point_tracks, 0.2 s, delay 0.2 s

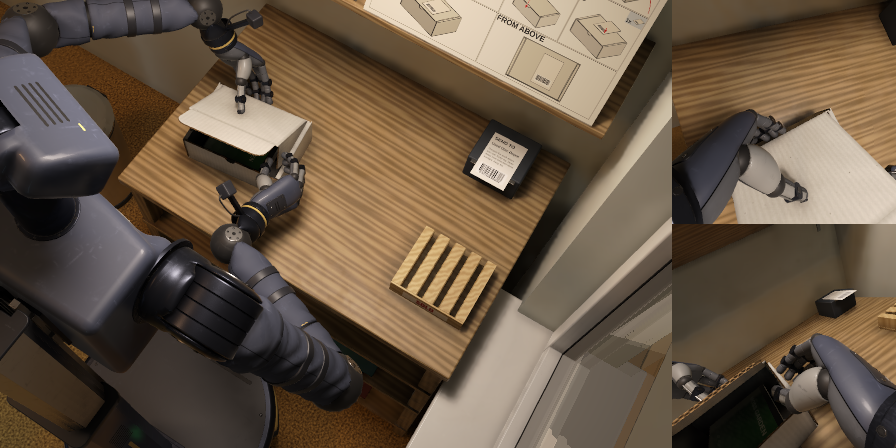R -115 -123 1506, -14 -64 75, 98 -22 0, 16, tips 15 31 124, 21 64 125, 3 62 125, -12 61 121, -27 62 109. L -168 -250 1581, 10 95 30, -46 31 -83, 85, tips 16 3 125, 21 -96 127, 4 -98 125, -12 -98 122, -28 -98 106. Base. Camera 2228, 3 -41 -91
0: (281.6, 198.1, 1.416)
1: (267.3, 162.3, 1.506)
2: (285.4, 158.3, 1.506)
3: (0.015, 0.031, 0.124)
4: (0.021, 0.064, 0.125)
5: (0.003, 0.062, 0.125)
6: (-0.012, 0.061, 0.121)
7: (-0.027, 0.062, 0.109)
10: (245.3, 42.1, 1.545)
11: (238.9, 106.2, 1.538)
12: (267.0, 96.9, 1.625)
13: (0.016, 0.003, 0.125)
14: (0.021, -0.096, 0.127)
15: (0.004, -0.098, 0.125)
16: (-0.012, -0.098, 0.122)
17: (-0.028, -0.098, 0.106)
base: (0.000, 0.000, 0.000)

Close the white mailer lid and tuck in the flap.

0: (300.1, 189.5, 1.357)
1: (277.1, 169.2, 1.460)
2: (293.8, 160.3, 1.461)
3: (0.015, 0.031, 0.125)
4: (0.021, 0.062, 0.125)
5: (0.004, 0.062, 0.125)
6: (-0.012, 0.062, 0.121)
7: (-0.027, 0.064, 0.109)
10: (245.4, 42.9, 1.545)
11: (241.2, 106.4, 1.545)
12: (265.0, 98.3, 1.619)
13: (0.015, -0.002, 0.126)
14: (0.021, -0.095, 0.127)
15: (0.004, -0.096, 0.125)
16: (-0.013, -0.099, 0.122)
17: (-0.028, -0.095, 0.107)
